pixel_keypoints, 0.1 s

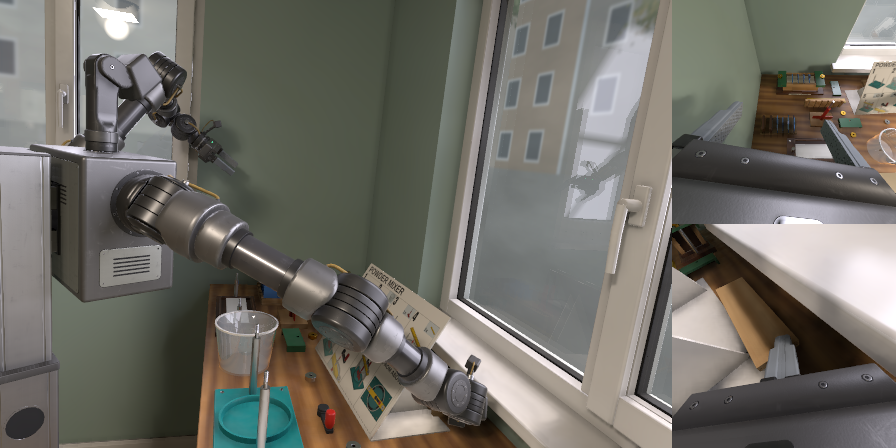R 271 417 1016, 14 41 90, 97 13 -21, 0. L -368 -200 1564, 73 61 31, 10 35 -93, 110. Base. Camera 580, 10 -98 -16

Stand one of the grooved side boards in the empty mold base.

R621768502610771502622774500 L370381500395421500398409500 B500500500
